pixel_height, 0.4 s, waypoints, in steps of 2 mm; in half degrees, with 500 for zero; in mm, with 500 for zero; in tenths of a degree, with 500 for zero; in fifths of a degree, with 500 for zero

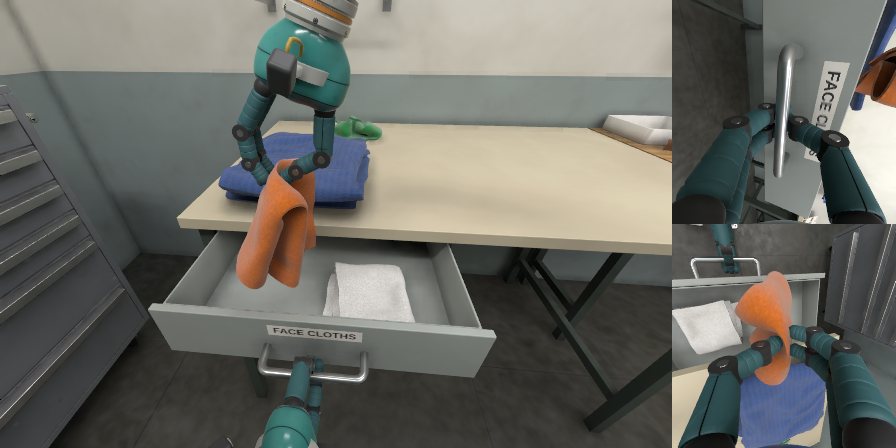R -69 131 298, -35 94 4, -93 -35 9, 5, tips 0 -10 143, 12 12 146, -12 12 145. L -37 371 198, 9 31 95, 1 -95 31, 0, tips 0 2 143, 12 0 145, -12 -1 144. Base. Head 6 34. Camera 1060, 0 56 83, 100 0 0

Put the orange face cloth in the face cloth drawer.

R250179458501500504495t500522487i500480490m500481491 L303390343499500500500t500476484i500519489m500516491 B500499500 E499500
